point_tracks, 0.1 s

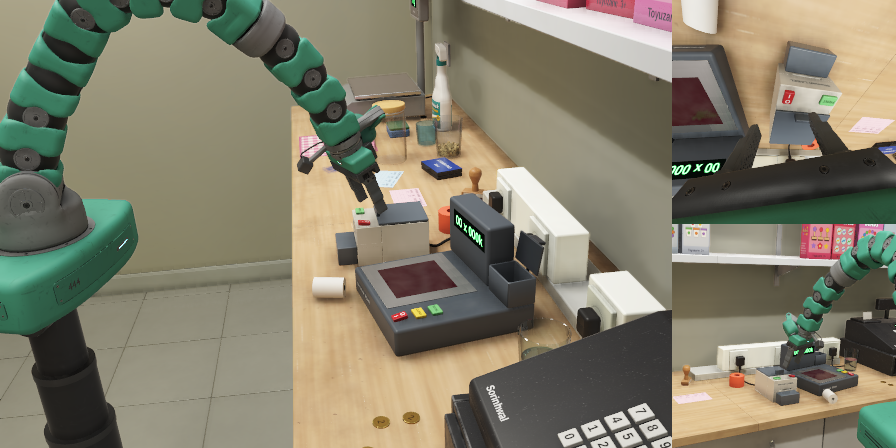R 68 -46 1339, 39 77 50, -45 -31 83, 67. Camera 628, -7 -92 -39
0: (346.1, 148.7, 1.279)
1: (380.9, 206.0, 1.303)
2: (358.8, 193.2, 1.375)

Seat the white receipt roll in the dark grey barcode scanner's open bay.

0: (341.5, 155.5, 1.257)
1: (377.7, 211.9, 1.289)
2: (350.0, 200.3, 1.355)
